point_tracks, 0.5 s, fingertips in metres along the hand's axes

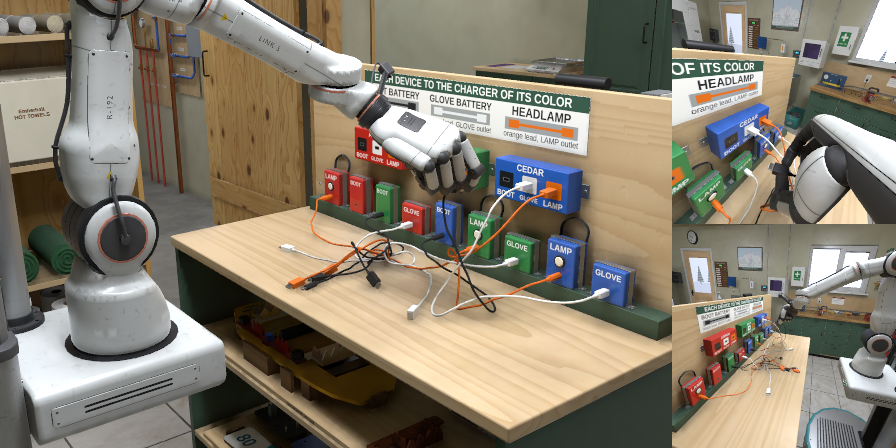R 209 -55 1392, 38 76 53, 76 7 -65, 3, tips 25 49 154, 26 82 157, 9 64 89, -15 61 80, -31 60 72. Base. Camera 570, -2 -95 -30
0: (431.5, 136.5, 1.329)
1: (447.6, 191.5, 1.400)
2: (458.8, 192.2, 1.385)
3 thumb: (0.025, 0.049, 0.154)
4 index: (0.026, 0.082, 0.157)
5 middle: (0.009, 0.064, 0.089)
6 ring: (-0.015, 0.061, 0.080)
7 little: (-0.031, 0.060, 0.072)
base: (0.000, 0.000, 0.000)

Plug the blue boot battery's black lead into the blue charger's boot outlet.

0: (452.5, 132.8, 1.369)
1: (470.4, 188.1, 1.432)
2: (477.7, 190.2, 1.416)
3 thumb: (0.028, 0.071, 0.143)
4 index: (0.030, 0.061, 0.143)
5 middle: (0.009, 0.064, 0.088)
6 ring: (-0.014, 0.060, 0.079)
7 little: (-0.030, 0.060, 0.072)
